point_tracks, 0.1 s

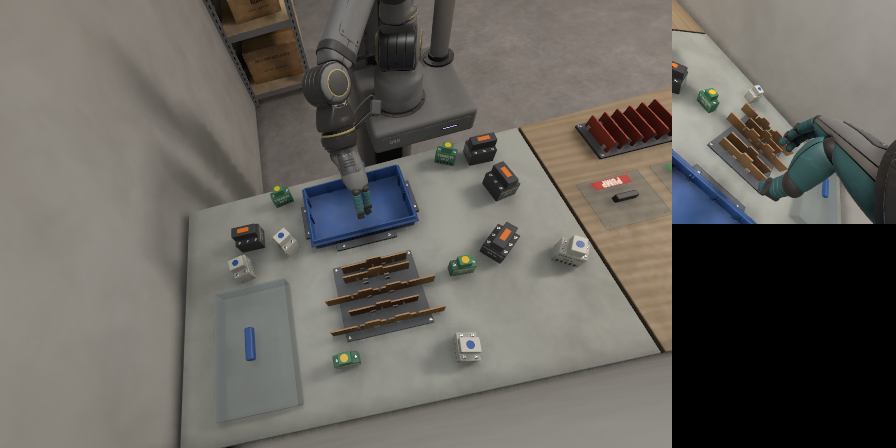R 49 -52 639, 17 45 88, 19 86 -48, 52, tips 13 7 105, 18 71 106, 3 71 105. Base. Camera 773, -17 -46 -87
0: (352.5, 158.6, 0.534)
1: (355.7, 182.3, 0.656)
2: (364.1, 212.0, 0.622)
3: (0.013, 0.007, 0.105)
4: (0.018, 0.071, 0.106)
5: (0.003, 0.071, 0.105)
base: (0.000, 0.000, 0.000)

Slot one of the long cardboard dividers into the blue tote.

0: (355.6, 197.5, 0.537)
1: (359.5, 218.8, 0.654)
2: (365.3, 240.4, 0.630)
3: (0.013, 0.020, 0.105)
4: (0.018, 0.060, 0.106)
5: (0.003, 0.059, 0.105)
